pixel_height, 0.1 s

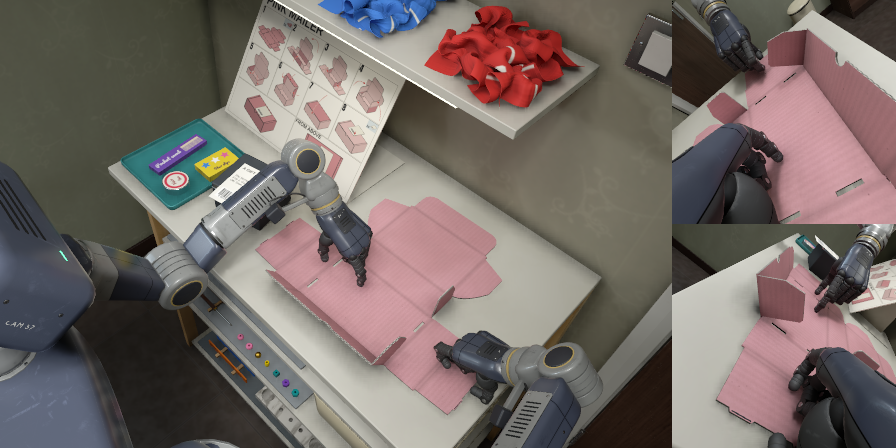R 251 926 453, -6 100 7, -69 -9 72, 29, tips 16 17 107, 16 78 108, 6 43 74, -10 40 66, -22 39 60. L 51 908 670, 1 100 1, -76 0 65, 49, tips 16 -4 124, 15 -92 125, 6 -43 74, -10 -40 65, -21 -40 58. Base. Camera 925, 3 76 65, 100 -4 0

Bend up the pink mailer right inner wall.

R456377000500500500501t500499500i500500500m500500500r500500500l500500501 L339273000499500501499t499500500i500502501m500500500r500500500l500500499 B500500500
